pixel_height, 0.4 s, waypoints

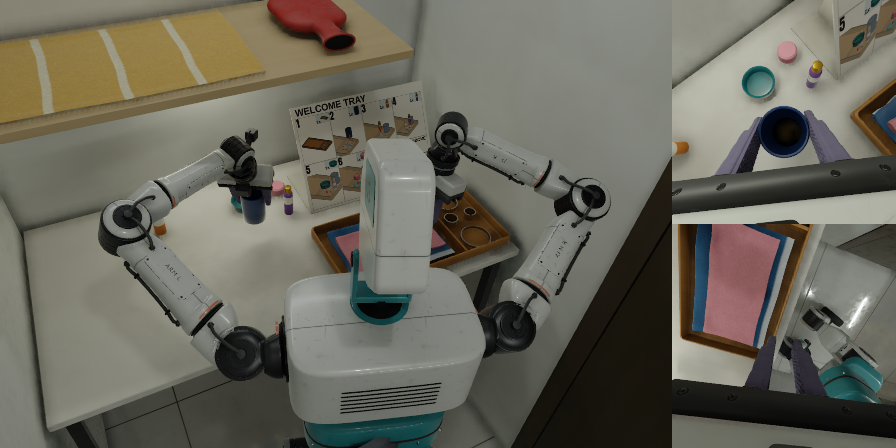R 225 887 929, -12 99 -9, 59 0 -81, 25. L -182 952 1092, 3 89 45, 100 0 -7, 63. Base. Camera 1085, 2 69 73, 100 -3 0

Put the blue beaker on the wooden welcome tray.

R420227197 L254197135500500500490 B506500434
